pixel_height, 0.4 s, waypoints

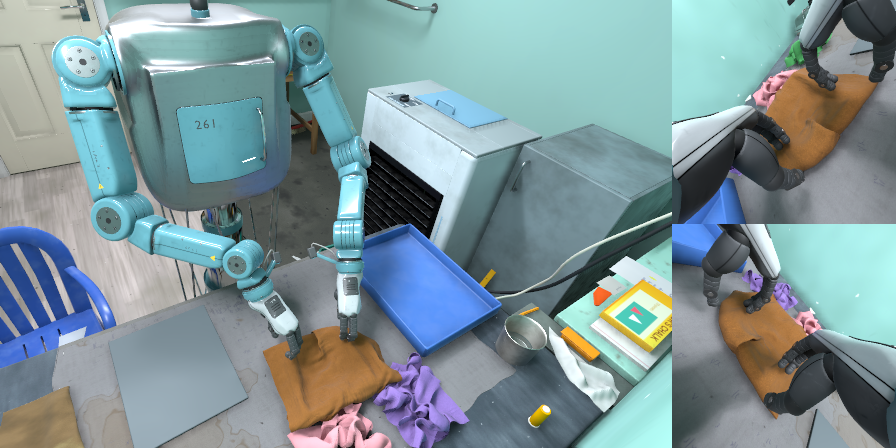R -49 769 497, 2 100 -2, 72 -3 -70, 43, tips 15 18 124, 21 76 126, 4 76 125. L 87 770 552, 0 100 -3, -17 3 98, 44, tips 15 -17 124, 21 -76 126, 4 -76 125. Base. Camera 814, 6 64 77, 100 -9 0

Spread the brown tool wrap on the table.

R283348018502500501501t500500500i500500500m500500500 L341330017500500502501t500501500i500500500m500500500 B500500500
